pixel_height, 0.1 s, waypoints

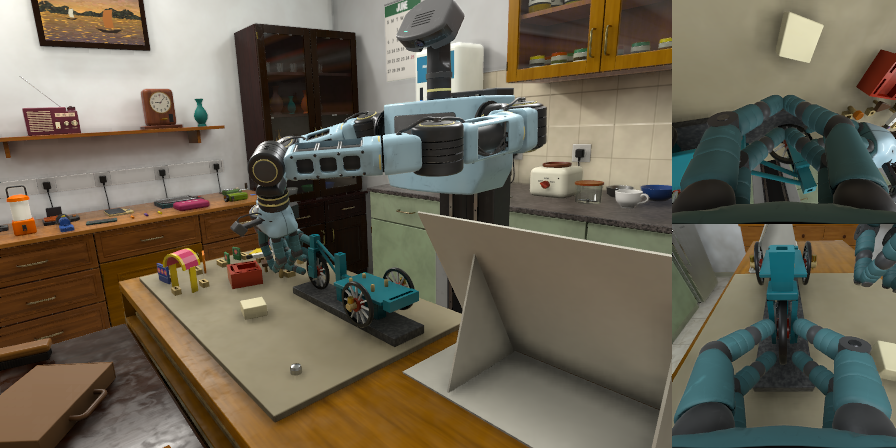R -84 318 971, 57 33 -75, -80 0 -60, 16, tips 18 -16 131, 19 16 131, -19 16 131, -19 -16 131. L -129 277 857, -2 95 31, -58 -26 77, 0, tips 19 5 131, 19 -8 130, -19 -6 130, -19 7 130. Base. Camera 404, -1 23 97, 100 6 0

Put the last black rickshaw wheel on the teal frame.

R307262084496500497501t500500500i500500500m500500500r500500500 L281260127500501500500t500498499i500503498m500503499r500497499 B500499500
